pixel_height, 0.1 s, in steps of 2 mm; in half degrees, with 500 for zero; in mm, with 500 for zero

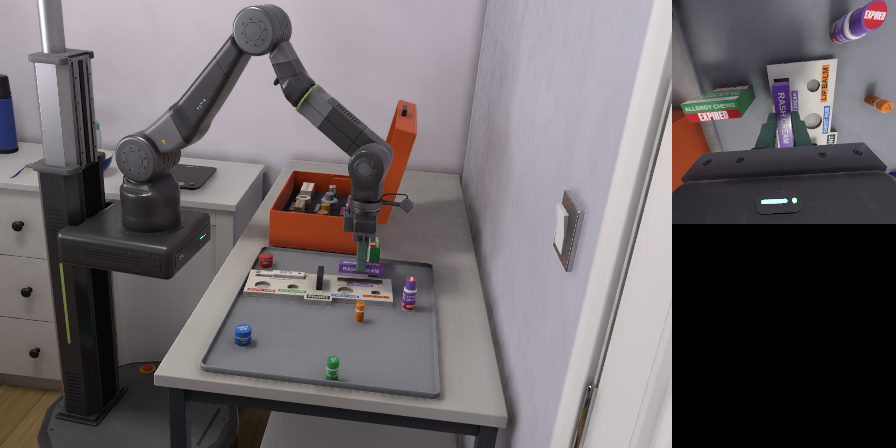R 93 620 1295, 0 100 0, -4 0 -100, 20. Camera 1511, 2 38 92, 100 -6 0

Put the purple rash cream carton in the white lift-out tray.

R360264443500500500498
